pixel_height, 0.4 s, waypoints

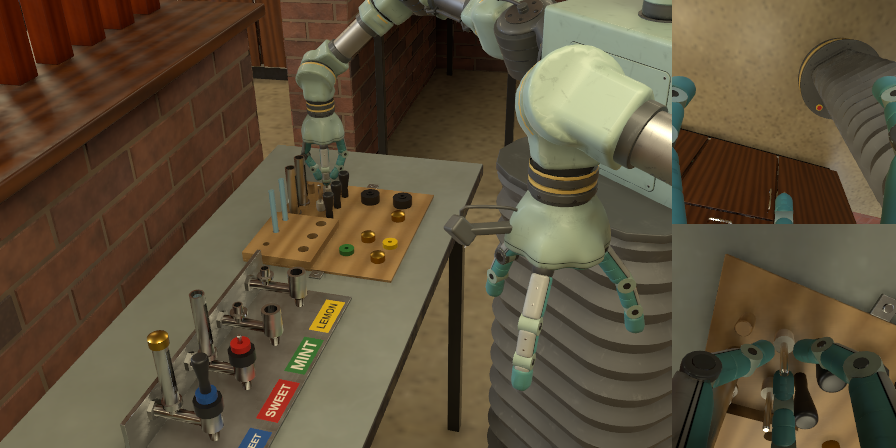R -73 799 1565, 0 100 0, 88 0 -47, 19, tips 0 -18 147, 16 8 147, -16 9 147. L 178 496 622, 0 100 0, -50 0 87, 142, tips 0 82 147, 71 -41 147, -71 -41 147. Base. Camera 849, -3 51 86, 100 6 0

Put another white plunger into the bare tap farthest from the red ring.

R325175048500500500496t500505500i496498500m504498500 L549324354500500500500 B500500500
